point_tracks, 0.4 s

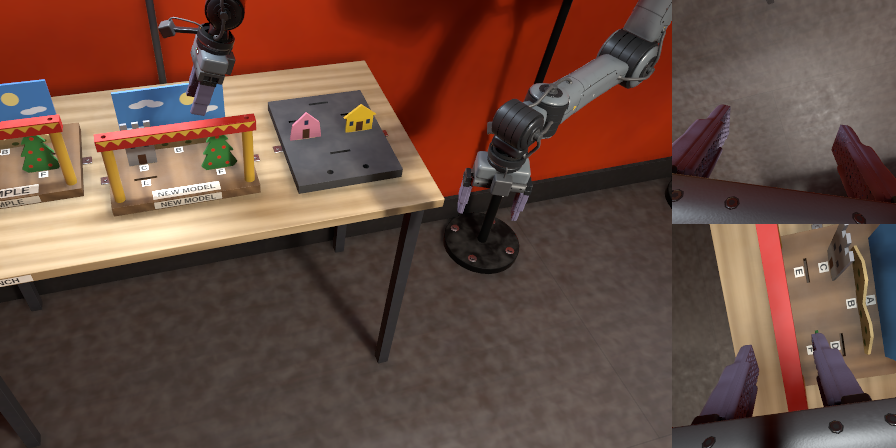R -279 -249 1239, -39 69 61, -29 -72 63, 50. L 300 -31 1219, -6 67 74, 99 15 -5, 94. Base. Camera 1847, 6 -67 -74
0: (211.5, 46.9, 1.166)
1: (198.3, 109.4, 1.217)
2: (193.0, 88.7, 1.261)
10: (503.1, 161.6, 1.130)
11: (516.1, 211.2, 1.216)
12: (458.2, 202.9, 1.221)
base: (0.000, 0.000, 0.000)

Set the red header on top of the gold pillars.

0: (242.2, 22.5, 1.148)
1: (229.6, 93.5, 1.185)
2: (219.7, 60.6, 1.257)
10: (503.2, 161.5, 1.130)
11: (516.3, 211.2, 1.216)
12: (458.4, 202.9, 1.222)
